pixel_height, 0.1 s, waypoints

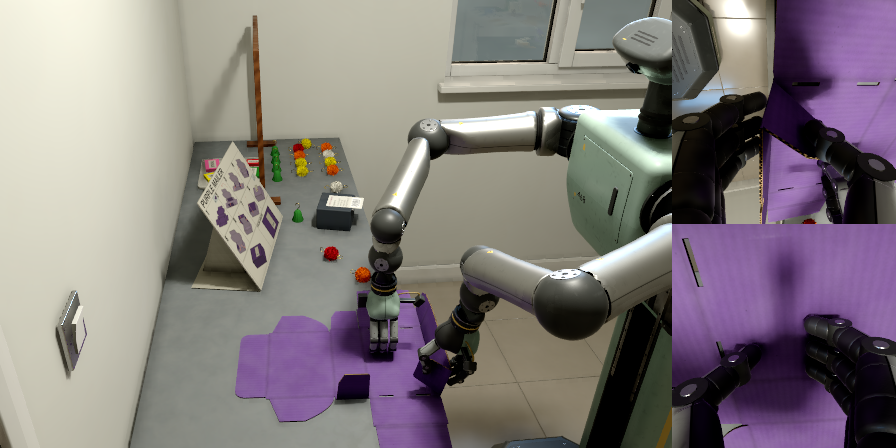R 120 961 1148, 0 100 0, 6 0 -100, 39, tips 0 -29 144, 23 26 147, 0 27 147, -23 27 147. L 238 924 1005, -22 97 13, -97 -21 -7, 34, tips 0 27 145, 23 -23 147, 0 -24 147, -23 -24 147. Base. Camera 981, 1 49 87, 100 -1 0

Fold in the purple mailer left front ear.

R380340012502500499502t500500500i500500500m500502501r500504502 L438365056493499500497t500502500i500506500m500505500r500499500 B500500500
